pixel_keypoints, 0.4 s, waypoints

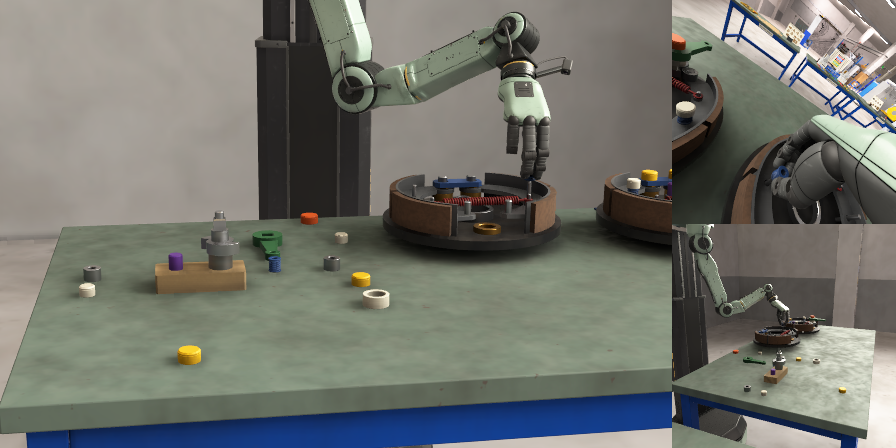R 355 -103 1937, -1 97 25, -2 25 -97, 11, tips 19 40 148, 31 70 150, 8 70 149, -13 51 68. Base. Camera 1349, 0 -97 -26

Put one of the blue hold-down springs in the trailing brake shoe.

R694321500690417498692420503t501513496i498491497m500495498r500499500 B500500500
